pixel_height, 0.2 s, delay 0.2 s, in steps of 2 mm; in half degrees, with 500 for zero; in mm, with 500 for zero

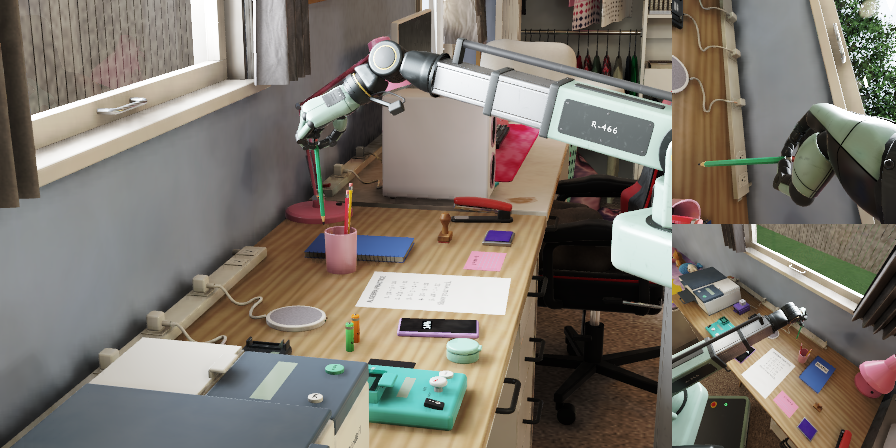R -52 399 1955, -29 84 46, -89 -6 -44, 0, tips 17 35 106, 19 53 107, 7 44 70, -10 34 65. Camera 1423, -1 27 96, 100 2 0

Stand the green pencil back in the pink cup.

R323145507501509498500t501509496i502492495m500500500r500500499
